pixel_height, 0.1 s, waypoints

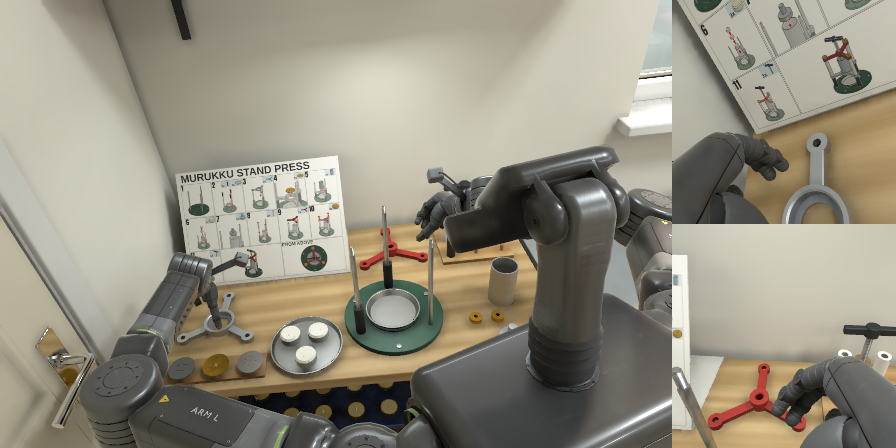R 121 609 814, -57 81 13, 20 -1 98, 35, tips 15 22 124, 24 72 125, 6 72 125, -10 40 66, -21 40 60. L -368 738 752, 1 100 0, 43 -1 -90, 86, tips 15 4 125, 24 -97 126, 6 -98 126, -10 -40 66, -21 -39 59. Base. Camera 794, -6 58 82, 99 11 0

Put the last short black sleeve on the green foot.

R431226176500498499501t500500500i500500500m500500500r500501500l500500499 L212308056500501500499t500499500i500501500m500500500r500500500l500500500 B500499500
